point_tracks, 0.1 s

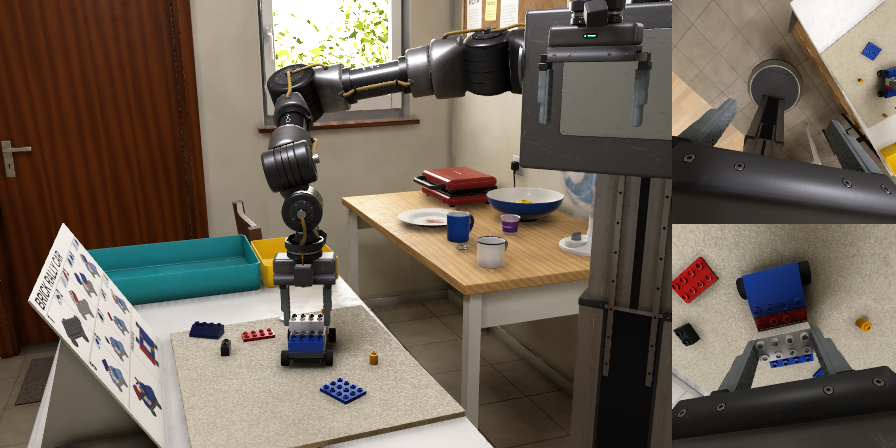R -53 174 1203, 2 97 25, 100 -1 -6, 62. L 349 -148 897, 3 97 25, -82 -12 56, 110. Base. Camera 560, -3 -97 -25
0: (303.8, 255.1, 1.173)
1: (283.9, 317.3, 1.205)
2: (328.4, 317.2, 1.200)
10: (594.9, 24.2, 0.867)
11: (541.5, 113.9, 0.934)
12: (639.7, 116.8, 0.861)
base: (0.000, 0.000, 0.000)

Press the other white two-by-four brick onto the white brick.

0: (303.9, 255.4, 1.171)
1: (286.6, 317.6, 1.204)
2: (325.9, 317.6, 1.199)
10: (595.6, 24.3, 0.867)
11: (542.1, 114.0, 0.934)
12: (640.3, 116.9, 0.861)
